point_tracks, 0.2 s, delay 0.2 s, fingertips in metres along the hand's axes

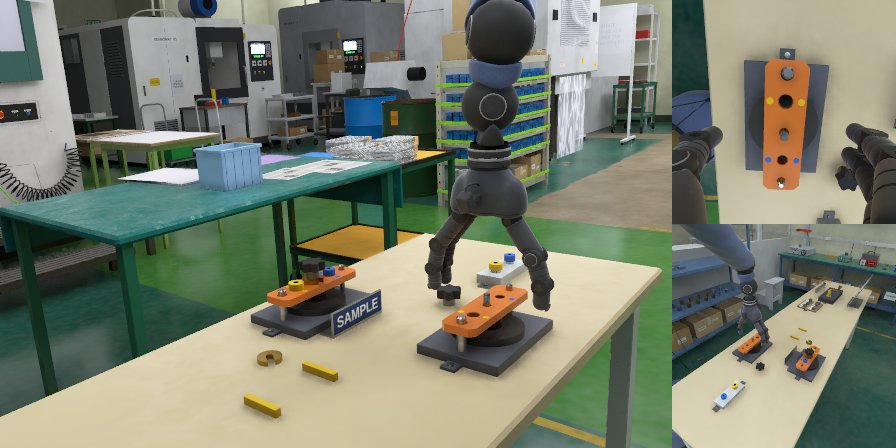R 225 90 914, 5 97 25, -75 -13 64, 142, tips 0 -83 177, 15 82 178, -15 81 178. Base. Camera 417, -6 -97 -25
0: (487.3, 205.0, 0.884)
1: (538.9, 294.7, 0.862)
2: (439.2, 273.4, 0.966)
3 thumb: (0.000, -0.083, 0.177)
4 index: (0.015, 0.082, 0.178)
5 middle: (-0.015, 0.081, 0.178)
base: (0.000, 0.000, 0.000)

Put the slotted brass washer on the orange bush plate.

0: (463.6, 177.4, 0.874)
1: (468.2, 273.3, 0.841)
2: (412.7, 241.0, 0.954)
3 thumb: (0.000, -0.072, 0.177)
4 index: (0.015, 0.064, 0.178)
5 middle: (-0.015, 0.064, 0.178)
